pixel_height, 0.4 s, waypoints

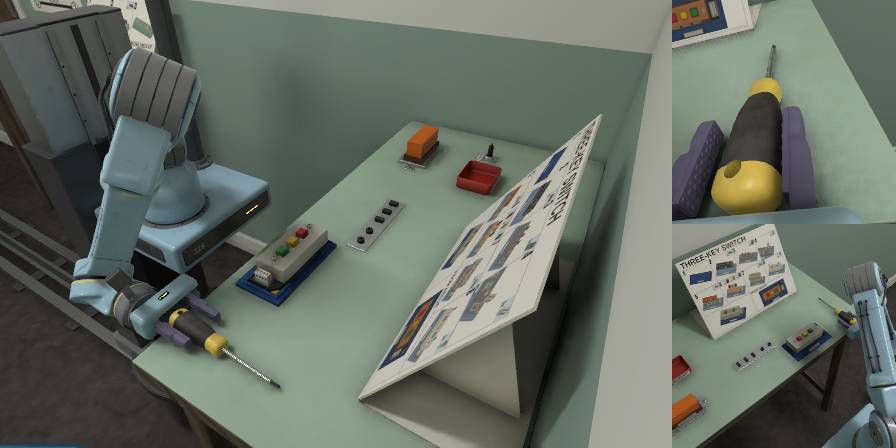R -225 496 388, 84 5 -54, -54 0 -84, 46. Camera 513, -1 61 80, 100 2 0

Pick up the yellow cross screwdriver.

R185337017500500501461
